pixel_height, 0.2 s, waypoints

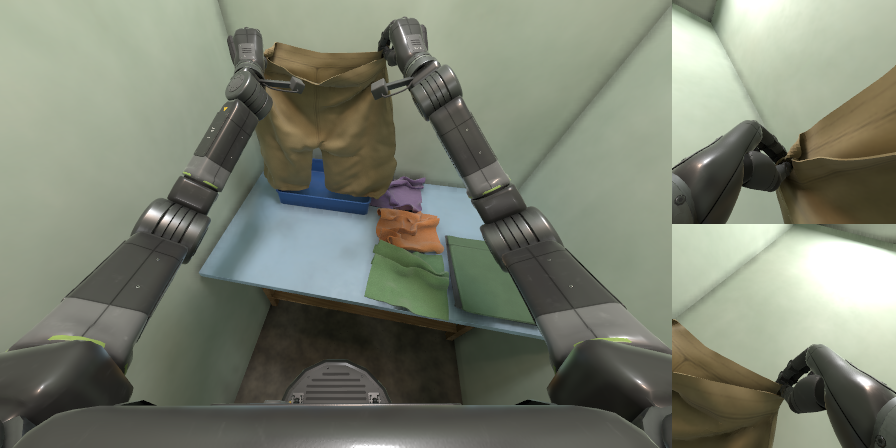R 114 150 659, -23 40 89, -10 -92 39, 0, tips 11 50 120, 21 52 124, 4 58 127, -12 50 122, -28 51 109. L -201 174 716, -16 41 90, 7 91 -40, 0, tips 13 -45 122, 17 -59 126, 3 -55 125, -13 -50 122, -27 -52 109. Base. Head 0 50. Camera 667, 0 77 64, 100 0 0

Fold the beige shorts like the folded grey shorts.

R381066486497500499500t509521489i498485493m501488493r500500500l500500500 L262072456497500500500t506474486i503521491m501508496r500500500l500499500 B500500500 E500500
